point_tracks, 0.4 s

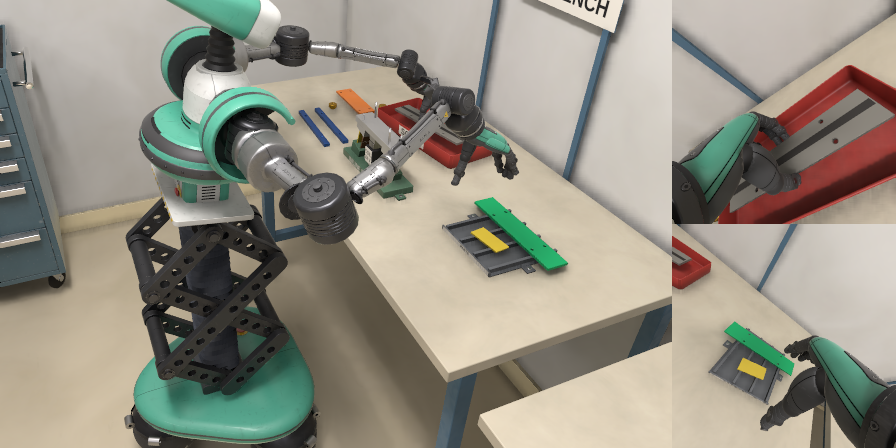R 305 -105 1326, -2 81 59, 92 -22 34, 96, tips 15 -12 123, 21 106 124, 4 106 125, -13 107 122, -28 104 102. L 292 -311 1892, -2 82 58, -84 30 -45, 51, tips 15 -11 125, 24 -77 126, 6 -76 125, -10 -43 56, -22 -42 51. Base. Camera 1750, 2 -81 -58
0: (487.6, 122.7, 1.255)
1: (455.3, 179.2, 1.306)
2: (501.1, 168.5, 1.345)
3: (0.015, -0.012, 0.123)
4: (0.021, 0.106, 0.124)
5: (0.004, 0.106, 0.125)
6: (-0.013, 0.107, 0.122)
7: (-0.028, 0.104, 0.102)
10: (435.9, 83.0, 1.822)
11: (422.3, 123.1, 1.876)
12: (440.3, 117.8, 1.908)
13: (0.015, -0.011, 0.125)
14: (0.024, -0.077, 0.126)
15: (0.006, -0.076, 0.125)
16: (-0.010, -0.043, 0.056)
17: (-0.022, -0.042, 0.051)
base: (0.000, 0.000, 0.000)

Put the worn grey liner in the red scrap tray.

10: (434.6, 92.9, 1.840)
11: (423.0, 131.7, 1.897)
12: (437.2, 127.5, 1.922)
13: (0.016, -0.031, 0.122)
14: (0.023, -0.066, 0.123)
15: (0.006, -0.066, 0.123)
16: (-0.011, -0.043, 0.055)
17: (-0.021, -0.041, 0.051)
